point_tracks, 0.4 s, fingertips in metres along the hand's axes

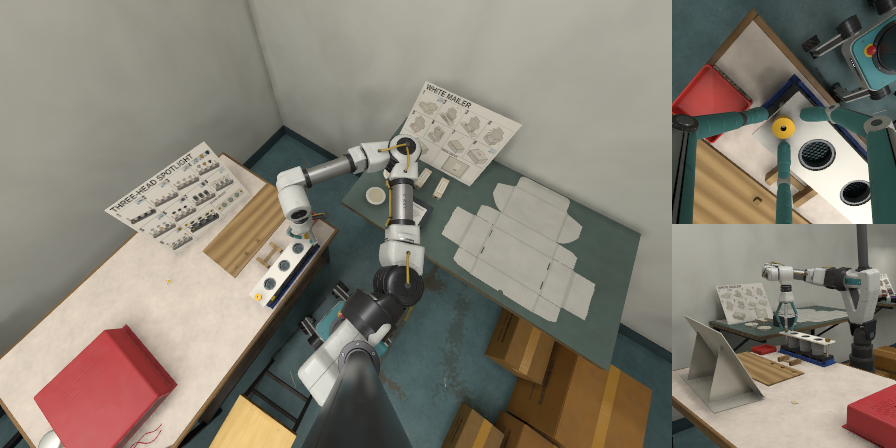R -117 48 906, 0 36 93, -33 88 -34, 40, tips 0 -26 199, 23 14 199, -23 13 200. Base. Camera 987, 0 -36 -93
0: (302.1, 224.3, 0.794)
1: (308.8, 228.3, 0.916)
2: (303.2, 241.6, 0.895)
3 thumb: (0.000, -0.026, 0.199)
4 index: (0.023, 0.014, 0.199)
5 middle: (-0.023, 0.013, 0.200)
base: (0.000, 0.000, 0.000)

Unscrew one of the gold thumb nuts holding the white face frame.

0: (301.8, 224.3, 0.793)
1: (307.9, 229.9, 0.913)
2: (303.7, 239.9, 0.897)
3 thumb: (0.000, -0.018, 0.199)
4 index: (0.016, 0.010, 0.199)
5 middle: (-0.015, 0.009, 0.200)
